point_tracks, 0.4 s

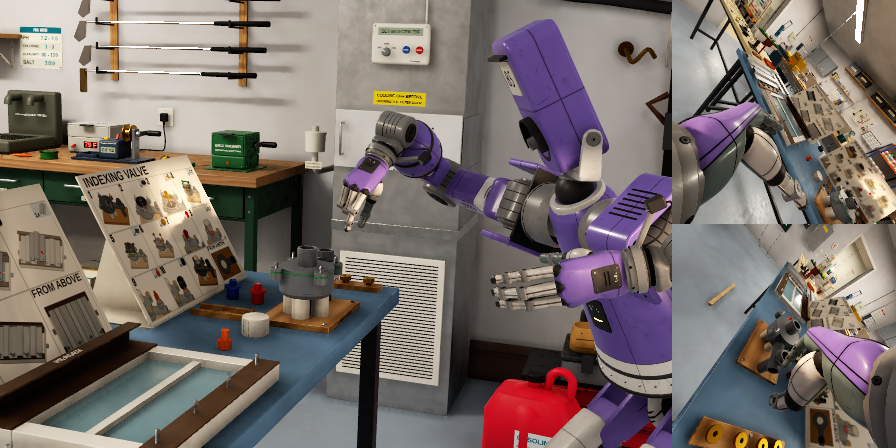R 40 -1 1844, -27 93 26, -45 12 -89, 29, tips 15 16 124, 15 77 125, 6 43 74, -10 40 66. L 267 66 1283, -68 2 74, 70 -27 66, 96, tips 15 12 123, 21 -106 124, 4 -106 125, -13 -107 122. Base. Camera 1373, 3 -98 -18
0: (371.1, 167.3, 1.813)
1: (359.5, 221.3, 1.866)
2: (349.3, 224.1, 1.822)
3: (0.015, 0.016, 0.124)
4: (0.015, 0.077, 0.125)
5: (0.006, 0.043, 0.074)
6: (-0.010, 0.040, 0.066)
10: (598.5, 271.4, 1.195)
11: (545.6, 257.6, 1.321)
12: (499.2, 282.6, 1.245)
13: (0.015, 0.012, 0.123)
14: (0.021, -0.106, 0.124)
15: (0.004, -0.106, 0.125)
16: (-0.013, -0.107, 0.122)
base: (0.000, 0.000, 0.000)

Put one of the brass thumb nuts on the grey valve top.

0: (375.7, 187.9, 1.890)
1: (374.8, 241.7, 1.937)
2: (362.8, 245.0, 1.896)
6: (-0.010, 0.040, 0.065)
10: (598.5, 271.4, 1.195)
11: (545.6, 257.6, 1.321)
12: (499.2, 282.7, 1.245)
